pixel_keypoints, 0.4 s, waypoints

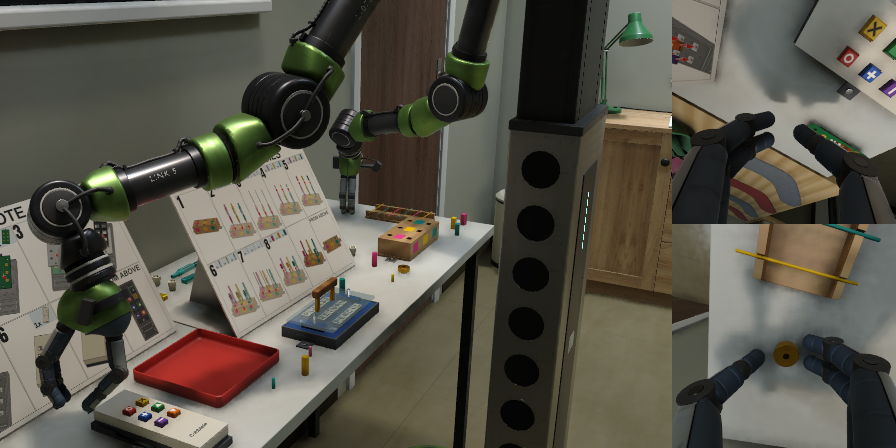R 36 -50 2022, -1 95 32, -15 31 -94, 38, tips 0 -28 146, 12 27 147, -12 27 146. L -331 220 954, -22 97 4, 97 22 1, 18, tips 0 18 146, 12 -17 147, -12 -16 146. Base. Camera 604, 1 -95 -31

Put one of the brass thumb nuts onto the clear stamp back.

R513406500514467496511474504t500509500i500490500m500492500 L261619500258761500225750500t500499499i500500500m500500500 B500500500
